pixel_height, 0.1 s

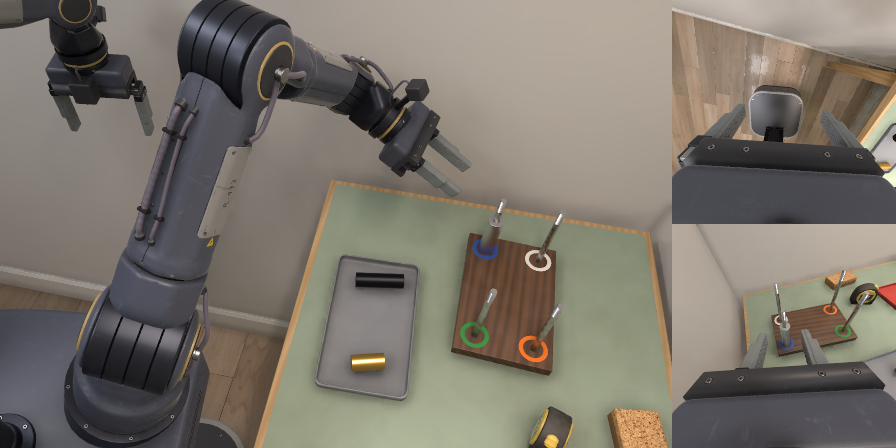R 199 654 612, 79 50 -35, -40 0 -92, 48. L -352 634 697, 0 100 0, 100 0 -7, 110. Camera 827, 1 79 62, 100 -2 0

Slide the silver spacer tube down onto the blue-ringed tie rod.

done
